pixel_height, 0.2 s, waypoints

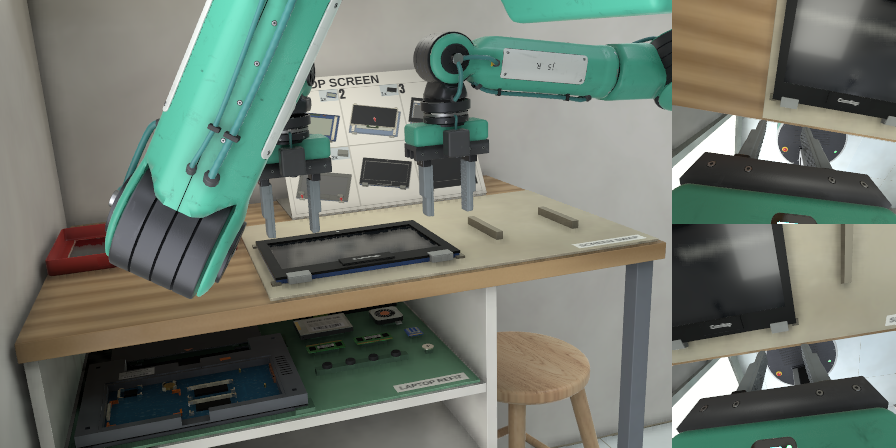R 148 245 968, 0 100 0, 97 0 26, 50. L -76 245 908, -1 100 0, 97 1 25, 50. Base. Camera 342, -2 26 96, 100 7 0

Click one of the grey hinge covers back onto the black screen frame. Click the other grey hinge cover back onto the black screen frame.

done
